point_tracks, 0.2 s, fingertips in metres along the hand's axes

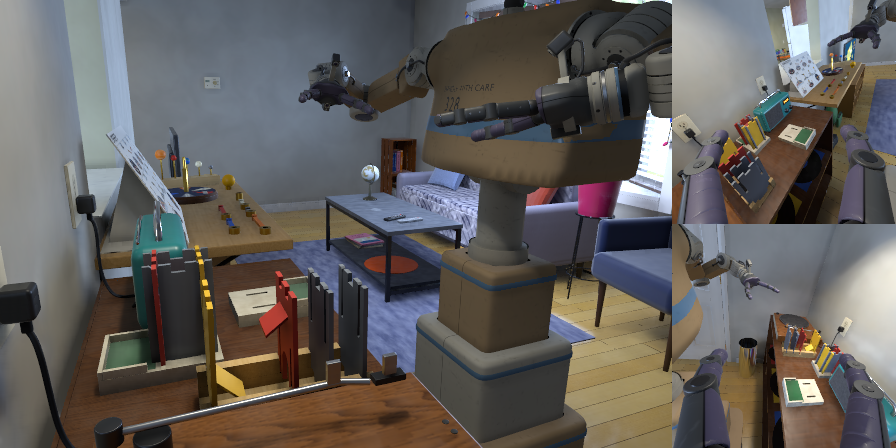R 0 -256 1012, 15 46 -87, -97 -11 -23, 126, tips 0 -74 146, 0 74 147. L 171 -127 624, -84 11 53, 53 -3 84, 126, tips 0 75 146, 0 -74 147. Base. Camera 372, 0 -97 -25
0: (327.4, 91.3, 1.117)
1: (367.6, 109.1, 1.029)
2: (301.6, 97.6, 0.995)
3 thumb: (0.000, -0.074, 0.146)
4 index: (0.000, 0.074, 0.147)
10: (564.1, 104.9, 0.560)
11: (479.5, 134.0, 0.686)
12: (445.7, 118.5, 0.562)
13 thumb: (0.000, 0.075, 0.146)
14 index: (0.000, -0.074, 0.147)
base: (0.000, 0.000, 0.000)

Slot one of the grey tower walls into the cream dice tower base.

0: (327.6, 91.1, 1.117)
1: (367.8, 109.1, 1.029)
2: (301.8, 97.5, 0.996)
10: (564.2, 104.9, 0.560)
11: (479.6, 134.1, 0.685)
12: (445.8, 118.6, 0.562)
base: (0.002, -0.054, 0.051)
